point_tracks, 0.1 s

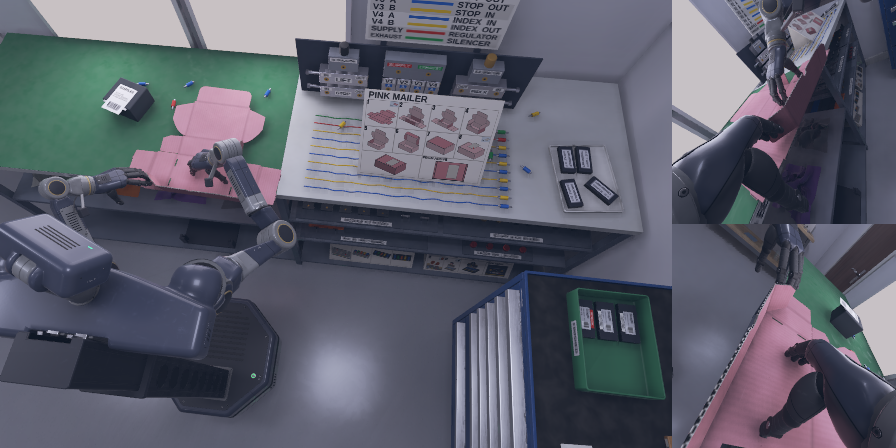R -438 -163 1453, -1 36 93, -95 -29 10, 96, tips 15 -13 122, 21 106 124, 4 107 125, -13 107 121, -28 105 102. L -677 -107 1412, 23 25 94, -81 58 4, 96, tips 16 12 123, 21 -105 124, 4 -105 125, -12 -107 121, -28 -105 102. Base. Camera 2140, -1 -38 -92
0: (198.2, 158.3, 1.341)
1: (223.8, 180.4, 1.447)
2: (192.9, 171.2, 1.459)
3: (0.015, -0.013, 0.122)
4: (0.021, 0.106, 0.124)
5: (0.004, 0.107, 0.125)
6: (-0.013, 0.107, 0.121)
7: (-0.028, 0.105, 0.102)
10: (107.2, 178.8, 1.299)
11: (120.0, 201.2, 1.415)
12: (147.3, 181.0, 1.409)
13: (0.016, 0.012, 0.123)
14: (0.021, -0.105, 0.124)
15: (0.004, -0.105, 0.125)
16: (-0.012, -0.107, 0.121)
17: (-0.028, -0.105, 0.102)
base: (0.000, 0.000, 0.000)

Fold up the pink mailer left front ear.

0: (198.5, 160.5, 1.356)
1: (223.7, 182.3, 1.460)
2: (195.0, 174.5, 1.473)
3: (0.010, -0.006, 0.123)
4: (0.021, 0.107, 0.124)
5: (0.006, 0.106, 0.127)
10: (115.3, 173.0, 1.302)
11: (126.3, 196.3, 1.416)
12: (153.7, 175.7, 1.415)
13: (0.016, 0.012, 0.124)
14: (0.021, -0.106, 0.124)
15: (0.004, -0.106, 0.126)
16: (-0.013, -0.107, 0.121)
